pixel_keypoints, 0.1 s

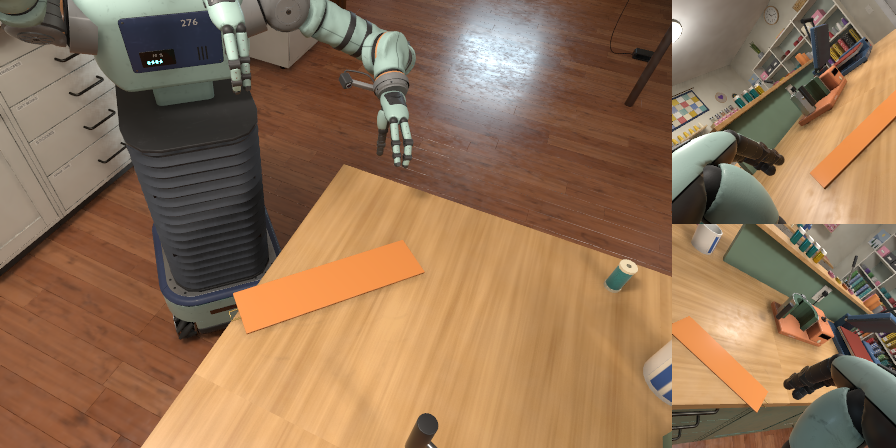R -143 -225 661, -5 67 74, 34 71 -62, 81, tips 13 -10 103, 18 89 104, 3 90 105. L 97 -124 841, -6 95 32, -27 -32 91, 81, tips 13 10 103, 18 -89 104, 3 -90 105. Camera 1480, 5 -67 -74

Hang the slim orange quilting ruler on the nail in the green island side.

R388138500393240500407292500 L550328456533418470554444472t500500500
